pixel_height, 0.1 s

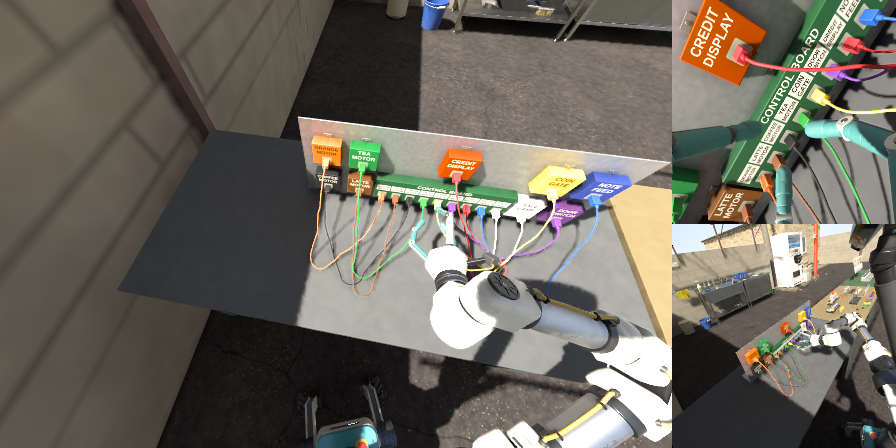R 258 568 307, 16 42 89, -8 91 -42, 45, tips 0 -29 199, 25 14 199, -25 15 199. Base. Camera 743, 0 89 46, 100 0 0

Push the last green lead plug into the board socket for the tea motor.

R439226212487500502501t500500500i500500500m499501500 B500500500
